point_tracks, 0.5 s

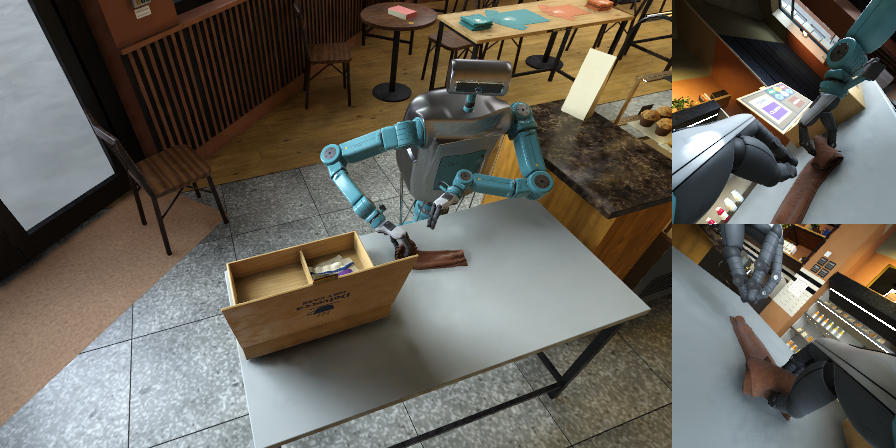R 256 104 1508, 36 85 38, 64 8 -77, 13, tips 15 33 124, 21 61 125, 4 61 125. L 359 3 1511, -36 91 21, 49 -1 87, 0, tips 14 -40 124, 22 -49 125, 4 -50 125. Base. Camera 1162, -2 -71 -70
0: (393.0, 223.7, 1.462)
1: (399.5, 250.1, 1.521)
2: (406.2, 251.2, 1.496)
3: (0.015, 0.033, 0.124)
4: (0.021, 0.061, 0.125)
5: (0.004, 0.061, 0.125)
10: (443.5, 194.6, 1.486)
11: (430.9, 223.8, 1.520)
12: (429.4, 223.9, 1.502)
13: (0.014, -0.040, 0.124)
14: (0.022, -0.049, 0.125)
15: (0.004, -0.050, 0.125)
base: (0.000, 0.000, 0.000)

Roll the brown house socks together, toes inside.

0: (392.7, 223.6, 1.464)
1: (399.4, 250.2, 1.522)
2: (406.4, 251.2, 1.495)
3: (0.015, 0.032, 0.125)
4: (0.021, 0.062, 0.125)
5: (0.004, 0.062, 0.125)
10: (443.5, 194.5, 1.486)
11: (430.9, 223.8, 1.520)
12: (429.4, 223.9, 1.502)
13: (0.014, -0.043, 0.124)
14: (0.023, -0.051, 0.125)
